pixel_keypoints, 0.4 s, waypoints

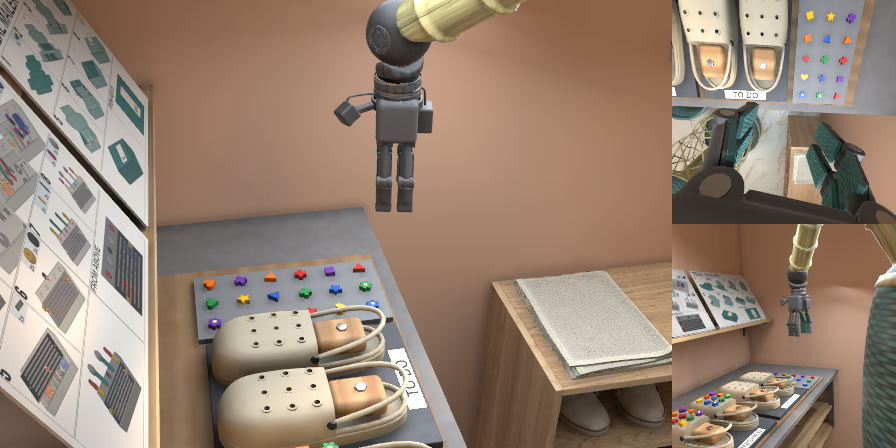R 84 -52 1211, 1 85 53, 6 -53 85, 72. Camera 870, 0 -85 -52

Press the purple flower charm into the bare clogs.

R551350491548478506549452477
